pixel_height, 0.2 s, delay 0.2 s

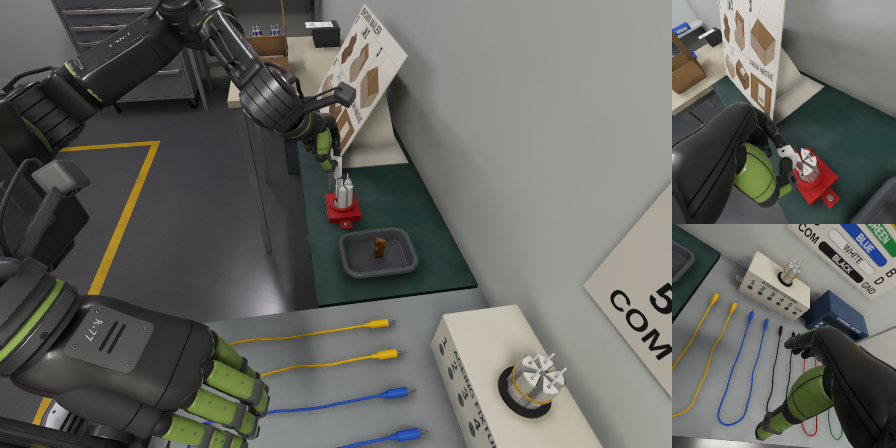R -129 328 118, 0 100 0, 100 0 -9, 96, tips 15 -12 123, 21 106 124, 4 106 125, -13 107 122, -28 104 102. L 1 390 562, 31 95 -1, -18 5 -98, 3, tips 17 -32 107, 18 -58 108, 7 -43 68, -10 -41 61, -21 -40 55. Base. Camera 512, 0 70 71, 100 0 0

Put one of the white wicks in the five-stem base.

R193388184 L335164119499500500497t500499499i501504498m500500500r500500500l501500500 B500500500
